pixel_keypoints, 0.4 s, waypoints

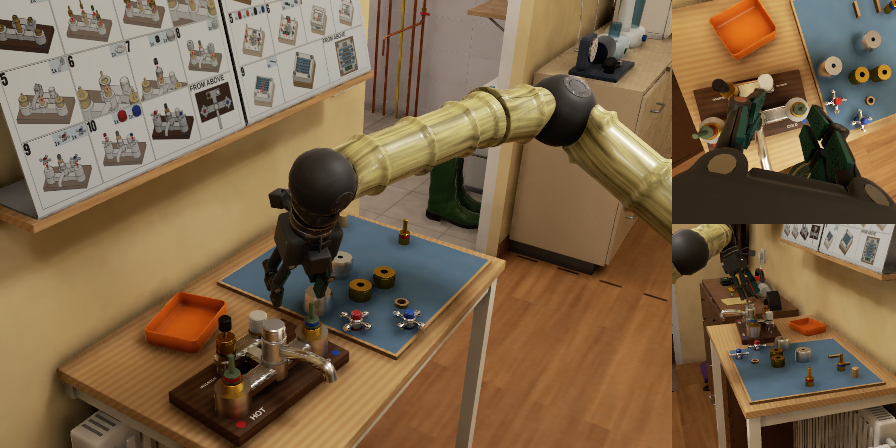R -61 89 1131, -19 62 76, 92 -16 36, 56. Base. Camera 781, 3 -89 -46

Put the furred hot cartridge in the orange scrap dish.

R453565430400648418440617441 B500500500
